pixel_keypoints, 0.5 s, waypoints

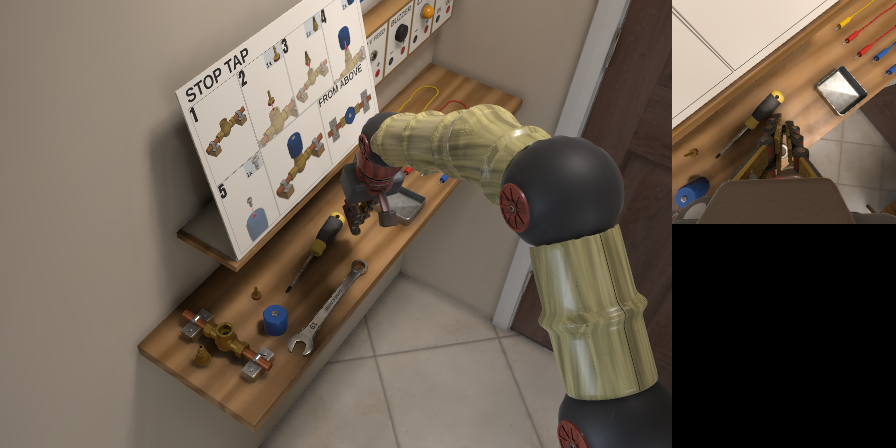R 37 -12 1299, -14 40 90, 94 -23 25, 4. Camera 1040, 3 -67 -74

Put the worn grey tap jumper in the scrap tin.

R571397553555442551564440548
